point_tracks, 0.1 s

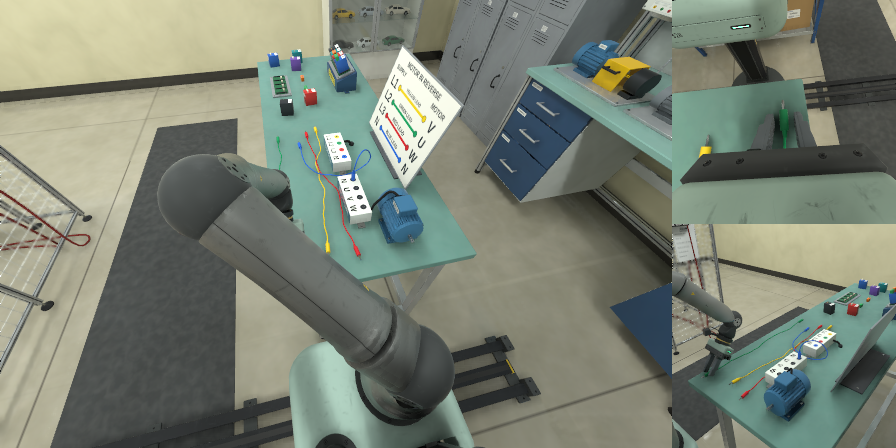R -129 113 707, 12 96 24, -98 15 -11, 28. Camera 652, 0 -60 -80
0: (280.8, 222.1, 0.679)
1: (296.9, 262.4, 0.710)
2: (279.7, 265.3, 0.704)

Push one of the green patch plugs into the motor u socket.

0: (280.8, 222.9, 0.680)
1: (296.9, 263.0, 0.711)
2: (279.7, 266.0, 0.706)
